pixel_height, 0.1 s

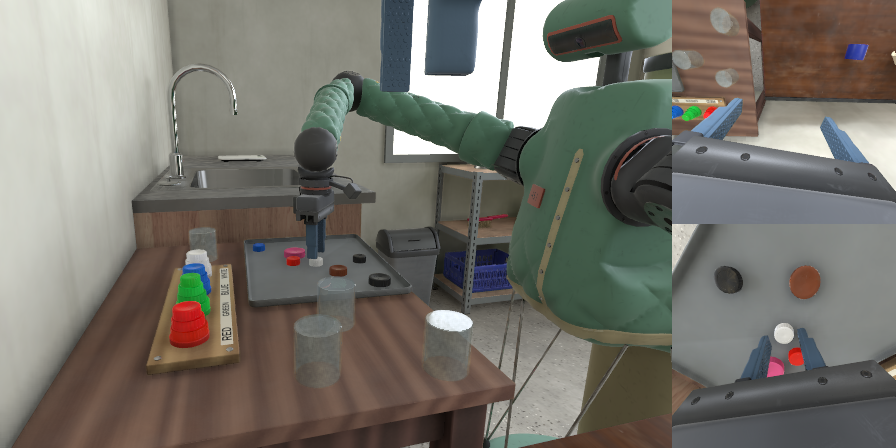R -39 264 842, 0 100 0, -28 0 -96, 38. L 46 -33 257, 0 100 0, 6 0 -100, 110. Camera 301, 0 24 97, 100 -1 0

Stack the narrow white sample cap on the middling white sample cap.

R315252030 L416062334
